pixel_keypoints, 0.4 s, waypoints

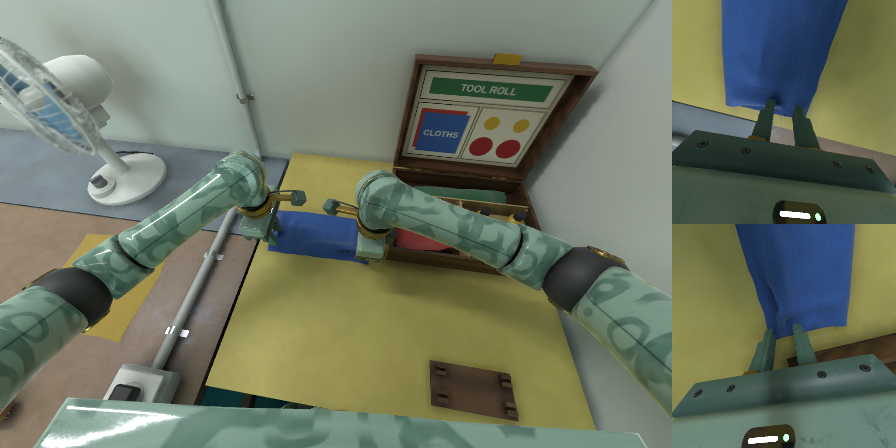R 63 58 600, -5 47 88, 13 -87 47, 26. L -145 24 627, 8 50 86, -15 86 -48, 26. Base. Head 3 54. Camera 1328, 0 -58 -81

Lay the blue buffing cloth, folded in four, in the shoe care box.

R537498475527552477528519482 L418468478433527478440496484 B500500500 E501500
